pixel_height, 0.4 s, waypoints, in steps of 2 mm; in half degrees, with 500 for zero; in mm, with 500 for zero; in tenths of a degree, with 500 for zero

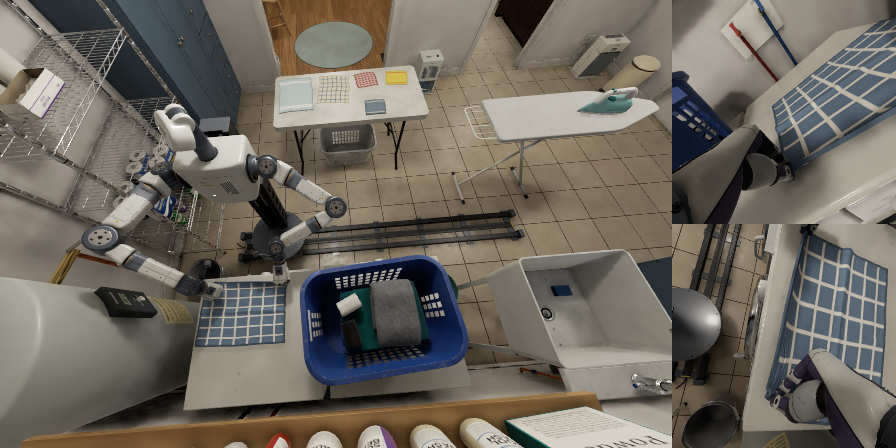R -647 1111 164, -55 80 24, 74 60 -31, 0, tips 19 36 125, 17 51 125, 6 45 63, -10 43 56, -22 42 51. L -312 1135 181, 1 98 -17, -8 17 98, 0, tips 15 -41 126, 16 -55 127, 6 -45 63, -10 -43 56, -22 -42 51. Base. Camera 2010, -3 92 40, 100 4 0

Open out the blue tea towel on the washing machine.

R215286442500505503500t501532485i506471483m500500500r500500500l501499501 L282282437500500500501t503464484i507533484m500500501r500501500l500500500 B500500500
